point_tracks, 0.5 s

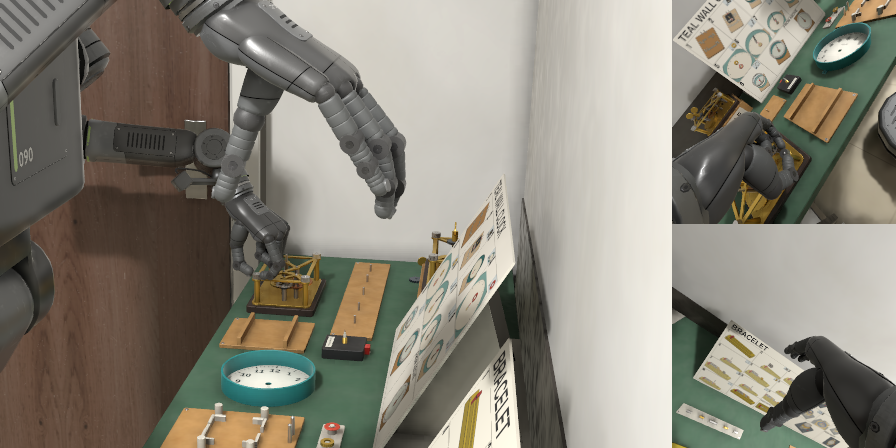R -22 -24 738, -2 96 29, 99 6 -12, 96, tips 15 -12 123, 21 106 124, 4 106 125, -13 107 122, -28 104 102. L -127 90 1686, -2 96 28, -83 -17 53, 5, tips 22 -33 106, 18 -60 109, 6 -45 62, -10 -42 56, -22 -41 51. Base. Camera 621, 2 -96 -28
0: (306.4, 19.7, 0.704)
1: (224.9, 184.9, 0.745)
2: (384.5, 193.8, 0.731)
3: (0.015, -0.012, 0.123)
4: (0.021, 0.106, 0.124)
5: (0.004, 0.106, 0.125)
6: (-0.013, 0.107, 0.122)
7: (-0.028, 0.104, 0.102)
10: (257.3, 207.4, 1.652)
11: (251.5, 276.4, 1.693)
12: (263.7, 279.5, 1.679)
13: (0.022, -0.033, 0.106)
14: (0.018, -0.060, 0.109)
15: (0.006, -0.045, 0.062)
16: (-0.010, -0.042, 0.056)
17: (-0.022, -0.041, 0.051)
base: (0.000, 0.000, 0.000)

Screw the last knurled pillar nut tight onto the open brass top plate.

0: (304.5, 19.6, 0.703)
1: (223.3, 185.1, 0.745)
2: (383.0, 193.8, 0.731)
10: (255.3, 207.2, 1.652)
11: (247.3, 278.6, 1.681)
12: (263.9, 276.8, 1.691)
13: (0.019, -0.031, 0.106)
14: (0.018, -0.064, 0.108)
15: (0.006, -0.044, 0.068)
16: (-0.010, -0.040, 0.061)
17: (-0.022, -0.040, 0.054)
